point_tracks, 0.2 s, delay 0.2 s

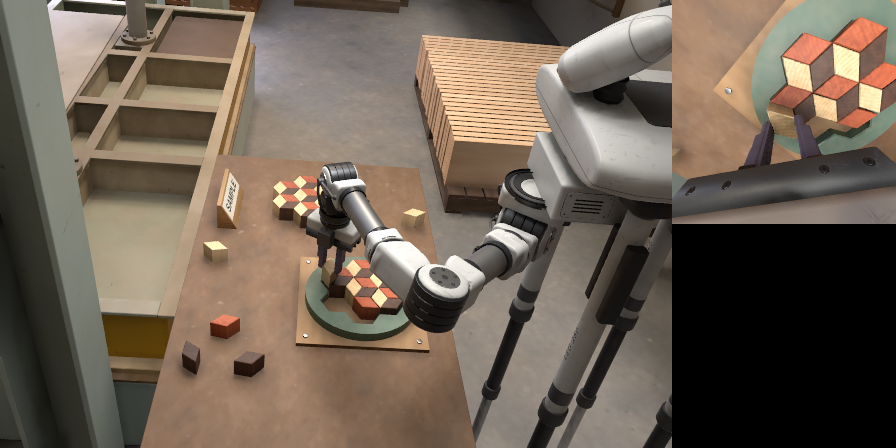R -13 90 1456, -9 80 59, 87 35 -36, 30. Base. Camera 1020, 9 -80 -59
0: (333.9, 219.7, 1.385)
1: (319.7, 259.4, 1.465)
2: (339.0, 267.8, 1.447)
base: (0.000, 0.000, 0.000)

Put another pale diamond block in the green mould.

0: (334.2, 224.0, 1.391)
1: (325.6, 265.7, 1.465)
2: (333.4, 269.1, 1.458)
